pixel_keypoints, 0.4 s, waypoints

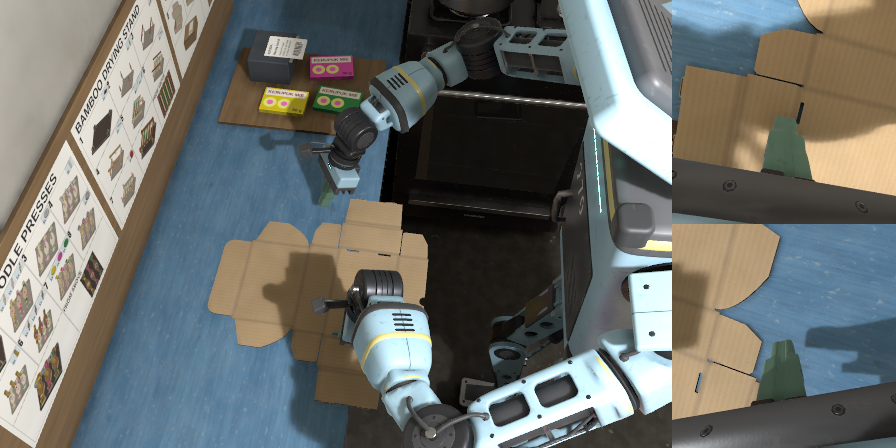R -26 -54 1489, -32 68 66, -35 -74 58, 0. L 16 217 1293, -27 50 82, 15 -82 55, 0. Base. Camera 2048, -1 -56 -83

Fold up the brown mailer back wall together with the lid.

R498395516480465502473458499 L562584536540614532538627532
